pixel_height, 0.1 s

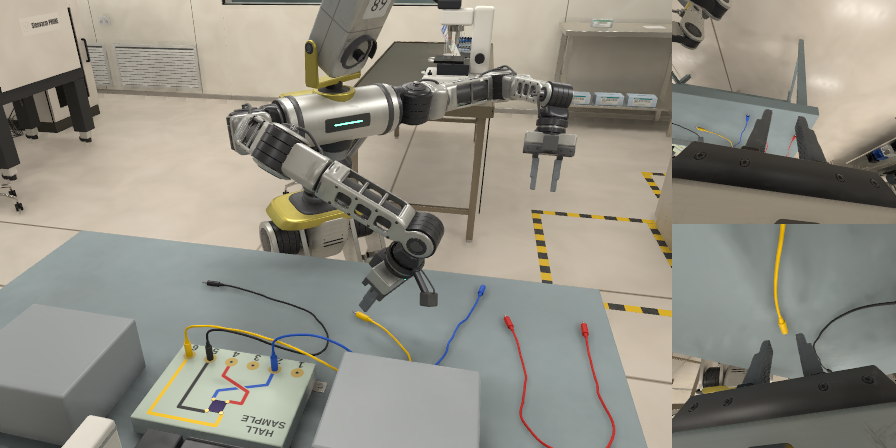R 60 625 875, -37 86 34, -66 1 -75, 34. L 475 520 1171, -13 91 -40, 95 0 -31, 34. Base. Camera 684, -1 46 89, 100 2 0

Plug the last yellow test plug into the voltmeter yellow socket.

R370303048499500500500 L542185164 B500500500
